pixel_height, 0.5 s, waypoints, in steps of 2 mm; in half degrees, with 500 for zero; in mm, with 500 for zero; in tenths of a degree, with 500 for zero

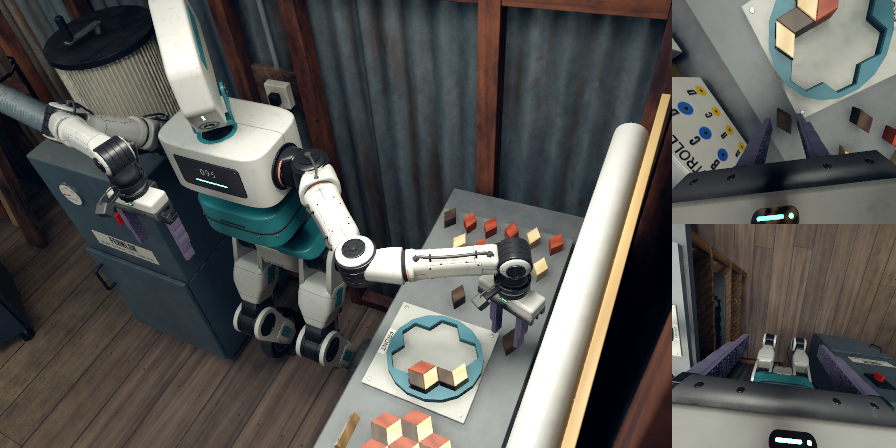R -534 899 864, 0 100 0, -88 0 47, 128. L 191 1134 707, 0 100 0, -68 0 74, 46. Base. Camera 2073, -12 71 69, 99 16 0

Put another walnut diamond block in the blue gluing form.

R164244587 L511331466500519500500
